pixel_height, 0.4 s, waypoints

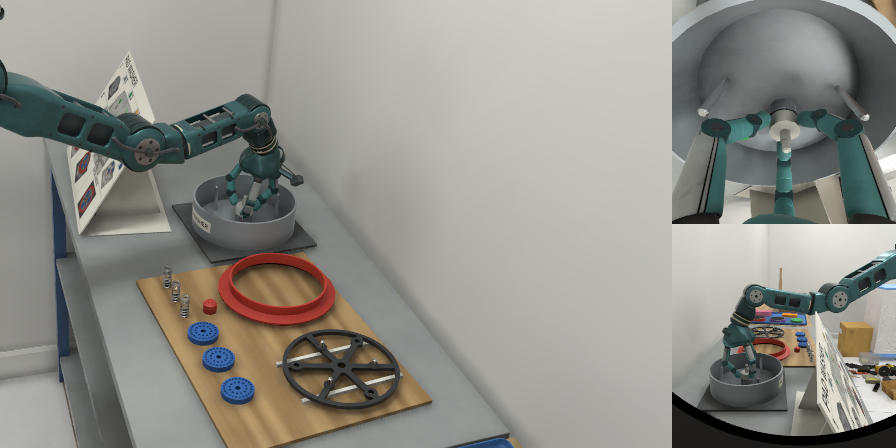R -84 886 1621, -23 97 3, -81 -17 -56, 37, tips 0 -27 152, 23 14 152, -23 13 153. Base. Camera 945, 7 49 87, 99 -13 0

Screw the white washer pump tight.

R244205058499549500482t500507497i490494496m510494496 B500500500
